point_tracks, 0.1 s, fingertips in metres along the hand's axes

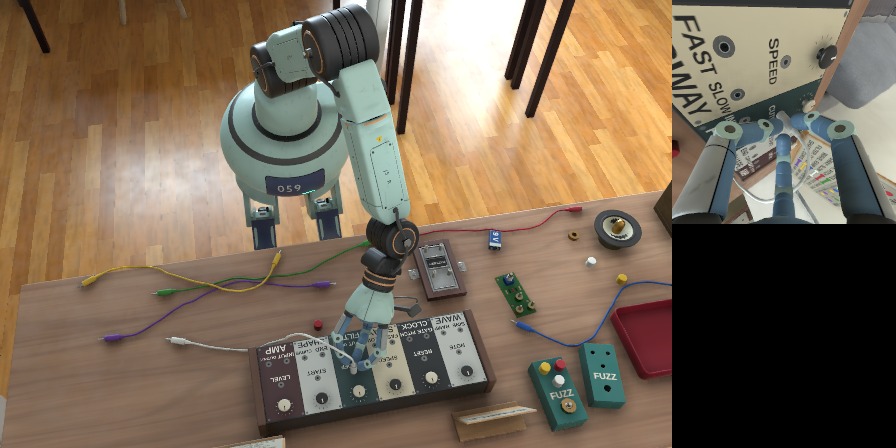R 36 255 1195, -26 94 21, -24 15 -96, 13, tips 0 -10 142, 15 9 145, -15 8 145. Base. Camera 1199, 1 -60 -80
0: (371.6, 299.9, 1.169)
1: (356.1, 355.1, 1.210)
2: (352.4, 361.4, 1.179)
3 thumb: (0.000, -0.010, 0.142)
4 index: (0.015, 0.009, 0.145)
5 middle: (-0.015, 0.008, 0.145)
base: (0.000, 0.000, 0.000)

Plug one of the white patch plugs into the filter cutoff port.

0: (374.4, 290.6, 1.165)
1: (358.9, 346.1, 1.207)
2: (355.0, 352.4, 1.174)
3 thumb: (0.000, -0.013, 0.143)
